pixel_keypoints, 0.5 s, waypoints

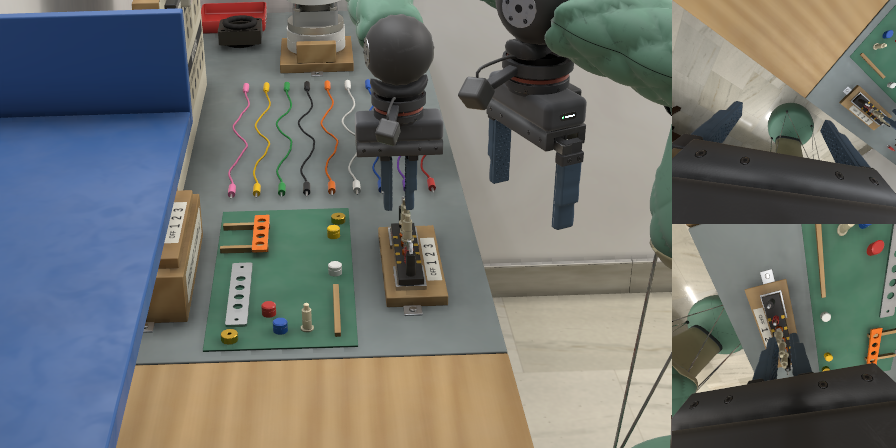R 84 -33 1493, 3 89 46, -100 3 -1, 17. L 203 -33 1172, 3 88 47, -41 -42 81, 110. Camera 790, -2 -88 -47

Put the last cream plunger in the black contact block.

R498415458515541460486543460 L696294500657420500725493500
